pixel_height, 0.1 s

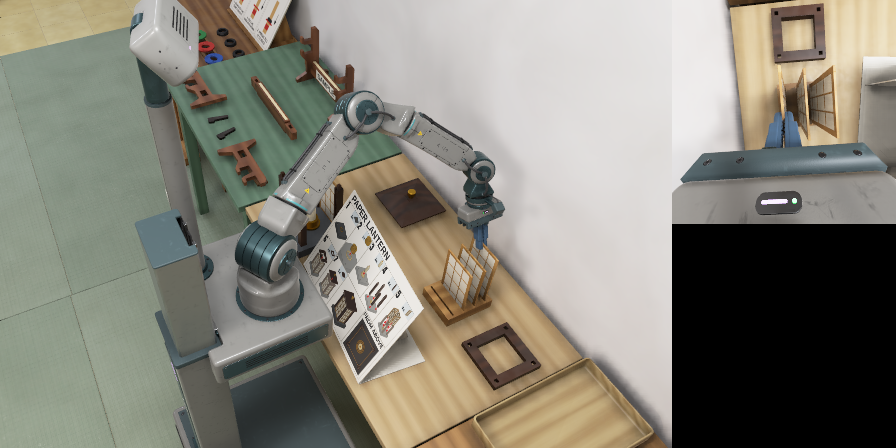R 422 1298 1116, 17 93 -33, -89 -1 -46, 3. Base. Camera 1498, 2 74 67, 100 -2 0

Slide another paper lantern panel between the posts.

R482238218500500499497 B500500500
